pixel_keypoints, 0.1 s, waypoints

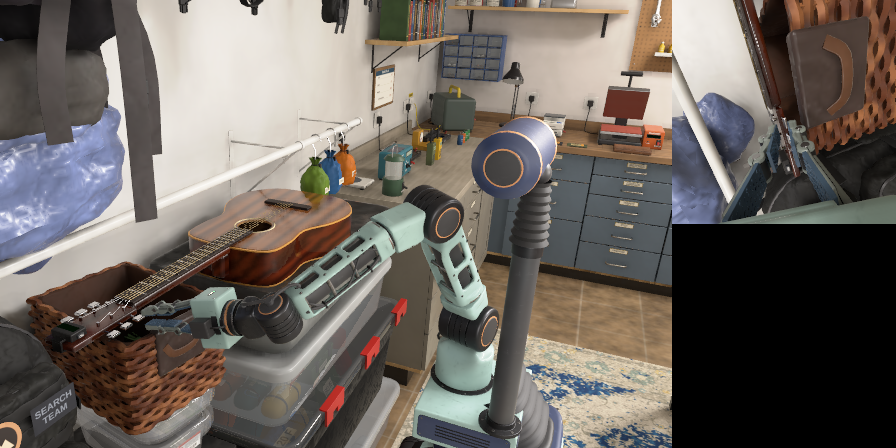R -345 179 1100, -89 7 46, 21 95 25, 16. Camera 1622, 3 -94 -35

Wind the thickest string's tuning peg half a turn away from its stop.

R368639499316623499321653500
